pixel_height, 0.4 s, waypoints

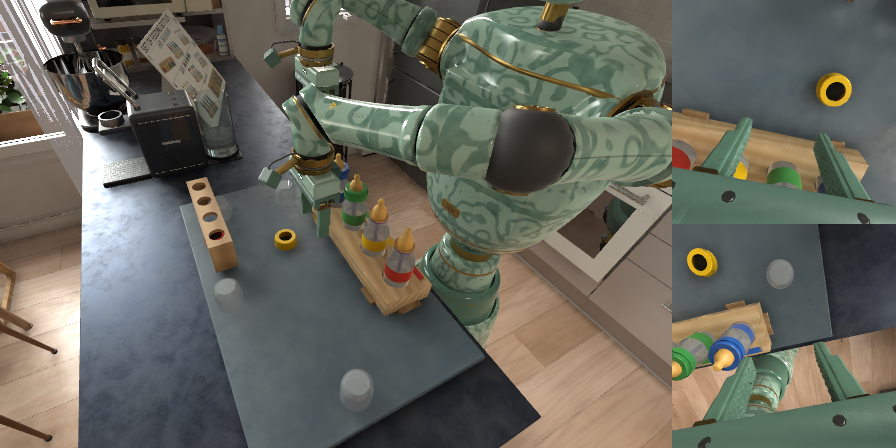R -30 356 698, 0 100 -1, -45 1 89, 61. L -26 449 482, 1 100 -1, -46 1 89, 64. Base. Camera 572, 2 69 72, 100 -3 0

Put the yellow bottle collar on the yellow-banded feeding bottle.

R315119216501500500500 L283227057500500502500 B500500500
